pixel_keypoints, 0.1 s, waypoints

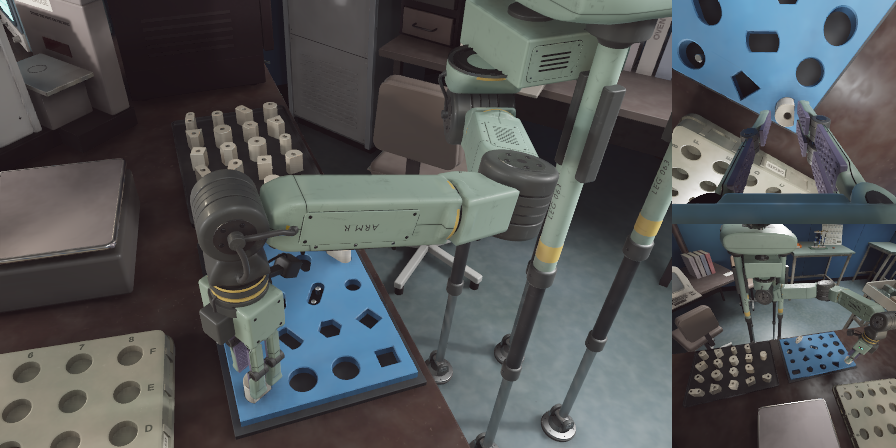R -104 180 711, 0 77 64, 75 43 -51, 33. Base. Camera 659, 0 -77 -64

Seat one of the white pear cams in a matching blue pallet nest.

R396548544390634538423664541 B500500500
